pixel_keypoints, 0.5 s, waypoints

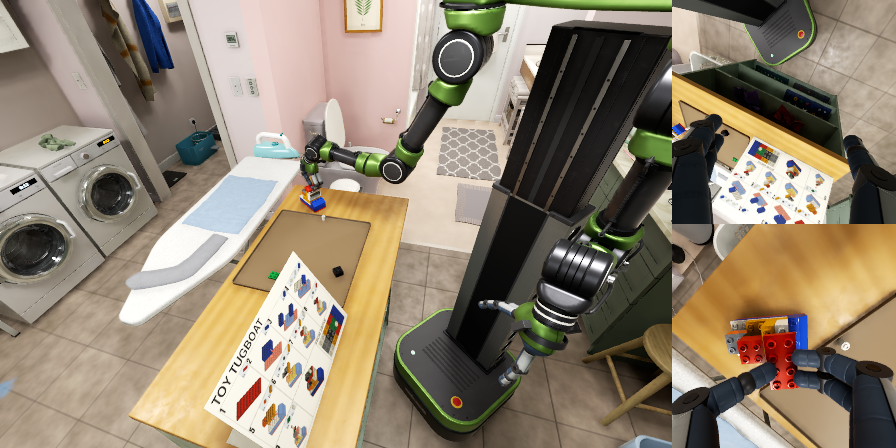R -107 -169 1389, 5 75 66, 62 49 -61, 14, tips 0 -16 130, 12 16 131, -12 16 131. L 335 241 634, -19 50 84, -4 85 -52, 126, tips 0 75 145, 12 -74 147, -12 -74 147. Base. Camera 880, -6 -76 -65

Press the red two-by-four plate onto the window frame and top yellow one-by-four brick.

R473411509474443506477446512t500511493i500492496m500491495 L702652499 B500500500
